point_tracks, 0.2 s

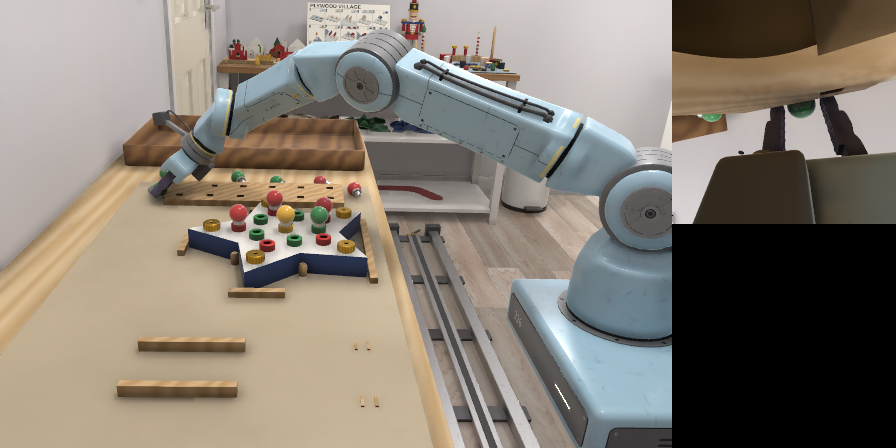R -325 -77 1169, -70 63 34, -12 36 -92, 36. Base. Camera 1181, 3 -92 -38
0: (204.3, 140.7, 1.128)
1: (170.1, 178.5, 1.195)
2: (159.2, 187.4, 1.143)
base: (0.000, 0.000, 0.000)

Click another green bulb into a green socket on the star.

0: (203.9, 141.5, 1.126)
1: (165.9, 181.8, 1.176)
2: (161.9, 185.0, 1.157)
